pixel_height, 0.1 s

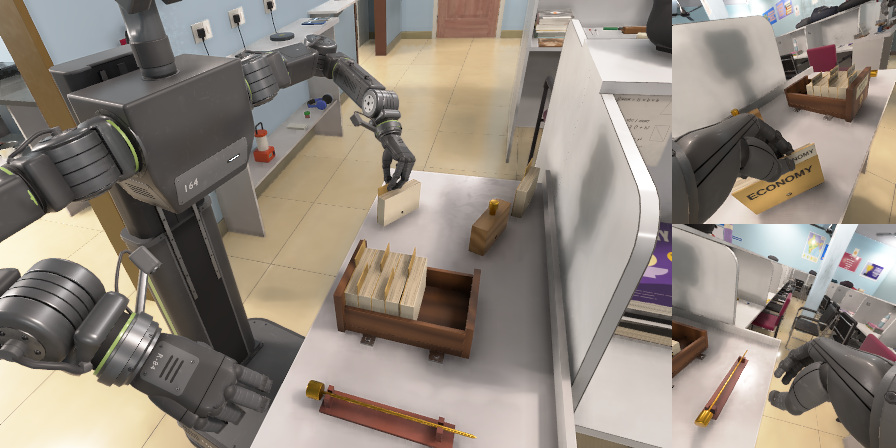R -125 387 244, 30 91 29, 85 -11 -52, 16, tips 13 25 104, 20 54 105, 5 54 105, -8 34 56, -18 33 50. L 85 503 818, -27 90 -36, -66 10 74, 0, tips 12 -35 104, 20 -43 105, 5 -44 104, -8 -34 53, -17 -33 48. Base. Camera 598, -5 59 80, 100 8 0

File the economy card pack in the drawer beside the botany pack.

R248386211500500500501t500500500i500500500m500500500l500500500 L390168138500500500500t504472485i495515492m500512493r500500498l500500499 B500500500
